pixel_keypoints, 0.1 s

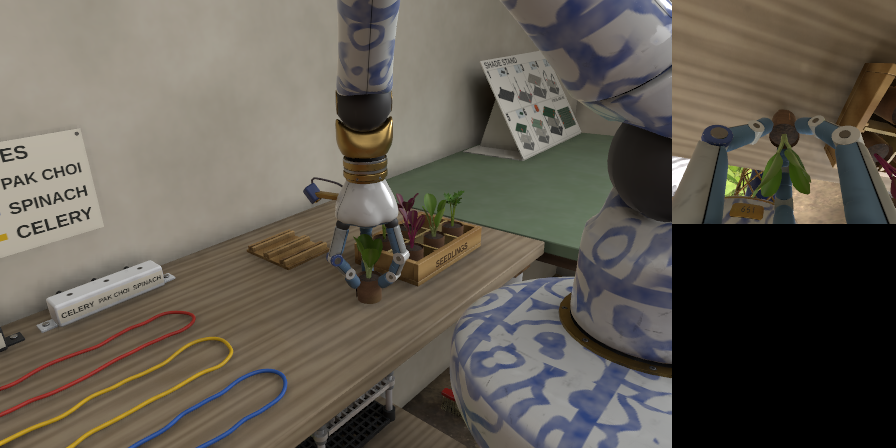R 47 75 738, 5 93 37, 87 -22 43, 30, tips 0 -23 146, 20 11 146, -21 12 146. Base. Camera 1186, -5 -93 -37

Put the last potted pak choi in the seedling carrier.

R529456498520576503541567494t500505498i493496497m507496497 B500500500
